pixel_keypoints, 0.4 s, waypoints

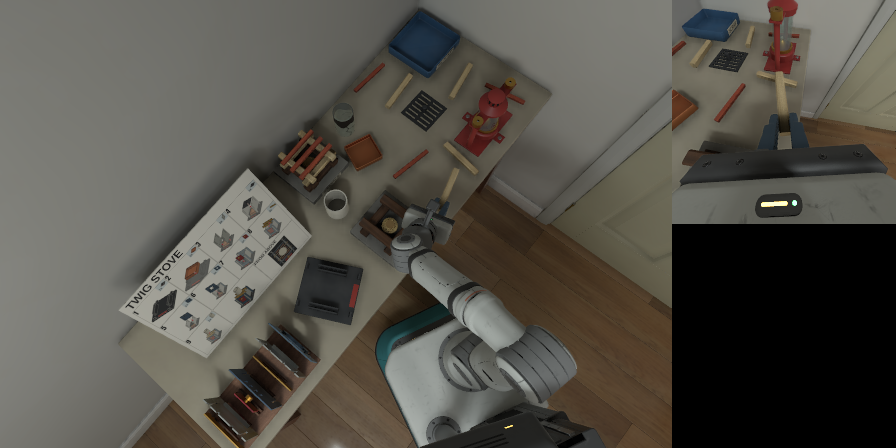R 261 -48 1272, 47 -50 73, 87 38 -30, 15. Camera 1340, -9 -27 -96

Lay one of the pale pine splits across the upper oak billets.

R548541492567500489576509491
